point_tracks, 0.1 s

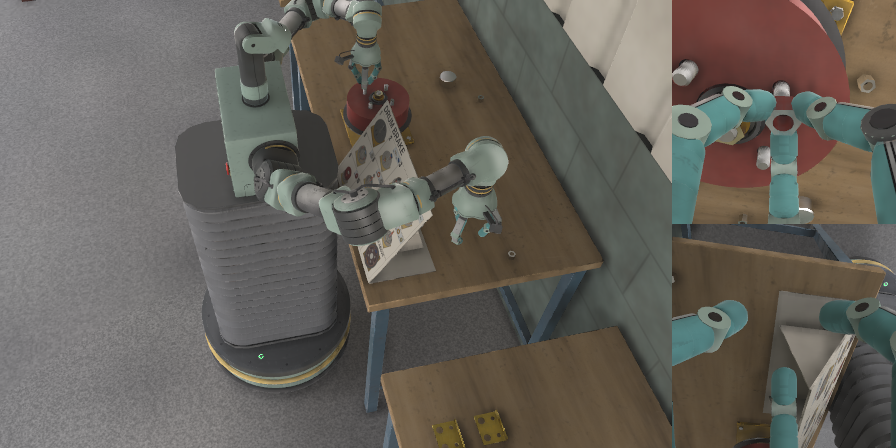R 299 13 1491, 1 60 80, -99 -13 11, 50, tips 0 -33 147, 28 16 147, -28 17 146. L 89 -441 2031, 0 61 80, -84 -43 33, 13, tips 0 14 146, 13 -7 146, -13 -7 146. Base. Camera 1518, 0 -61 -80
0: (475.0, 195.1, 1.395)
1: (481.9, 230.6, 1.487)
2: (450.9, 226.6, 1.495)
3: (0.000, -0.033, 0.147)
4: (0.028, 0.016, 0.147)
5: (-0.028, 0.017, 0.146)
10: (365.0, 49.2, 1.936)
11: (359.1, 78.9, 2.037)
12: (368.2, 82.7, 2.026)
13: (0.000, 0.014, 0.146)
14: (0.013, -0.007, 0.146)
15: (-0.013, -0.007, 0.146)
base: (0.000, 0.000, 0.000)

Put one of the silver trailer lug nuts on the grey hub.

0: (475.0, 195.2, 1.395)
1: (481.9, 230.6, 1.487)
2: (450.8, 226.6, 1.495)
3: (0.000, -0.034, 0.147)
4: (0.029, 0.016, 0.147)
5: (-0.028, 0.017, 0.147)
10: (365.3, 51.5, 1.943)
11: (360.9, 82.0, 2.041)
12: (366.9, 83.8, 2.036)
13: (0.000, -0.002, 0.137)
14: (-0.009, 0.006, 0.132)
15: (0.008, 0.004, 0.132)
